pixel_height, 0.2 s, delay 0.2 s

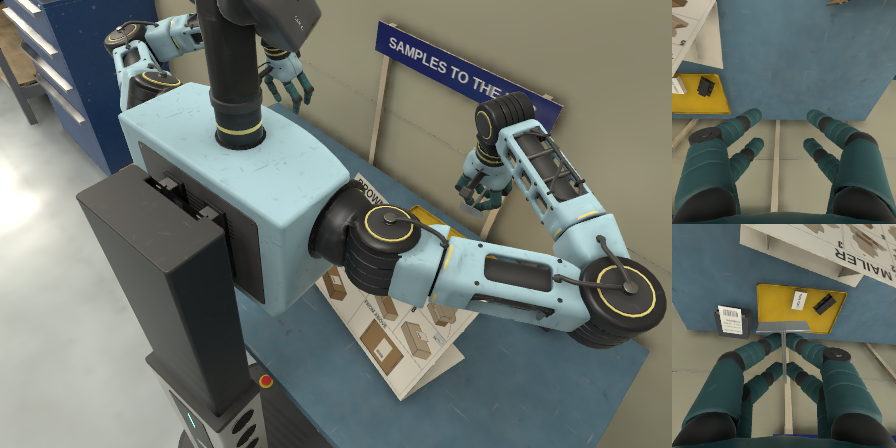R 318 592 632, 17 96 22, -78 -1 63, 0, tips 19 -8 131, 19 7 131, -19 8 131, -19 -7 131. L -70 591 949, 18 96 21, -72 -2 70, 46, tips 18 31 131, 19 -31 131, -19 -31 131, -19 31 131. Base. Camera 956, 4 73 68, 100 -6 0

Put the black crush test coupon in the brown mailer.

R479197364500500500501t500510495i500483492m500485493r500515493 L291097365500500500500t500500501i500500500m500500500r500500500 B495495367
